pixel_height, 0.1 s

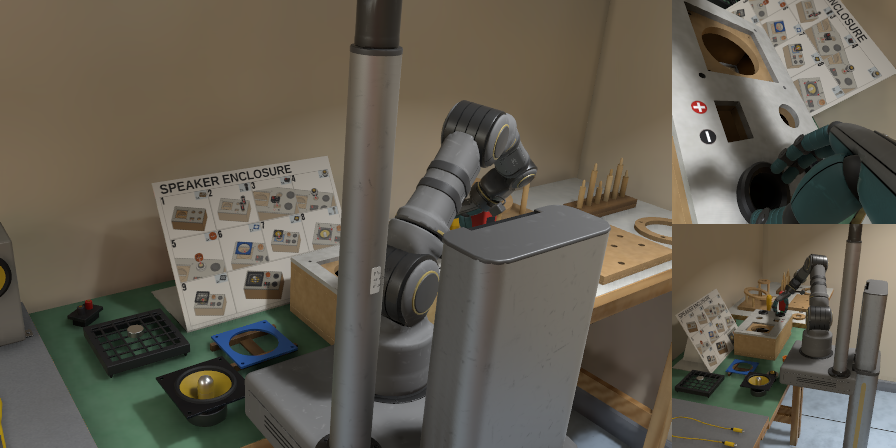R 267 582 1313, 0 100 0, -90 0 44, 34, tips 13 15 105, 20 61 105, 5 62 105. Base. Camera 729, 2 38 92, 100 -5 0

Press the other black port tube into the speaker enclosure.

R438234173500499500532t500481499i501516500m500513501 B500500500
